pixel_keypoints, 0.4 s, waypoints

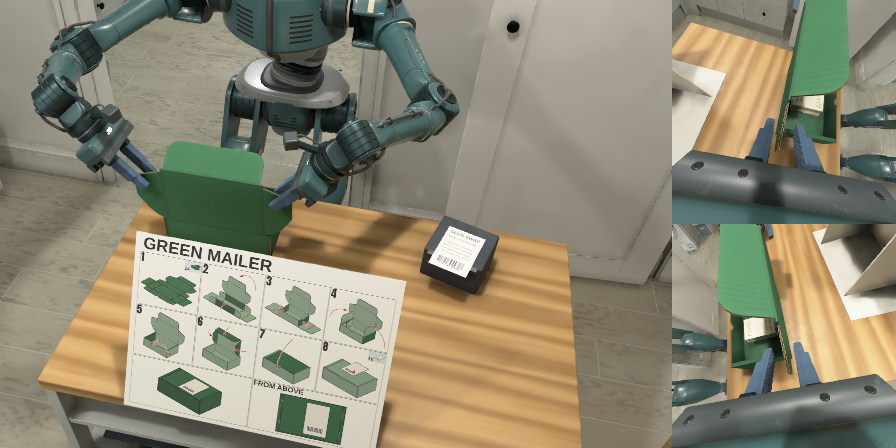R -360 -90 1267, 62 64 47, -20 69 -69, 27. L -104 -48 1243, -68 42 60, 18 -69 70, 27. Base. Camera 1895, 5 -71 -70

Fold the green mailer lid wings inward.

R261359501312420493308431508 L486412501445453493442465508 B500500500
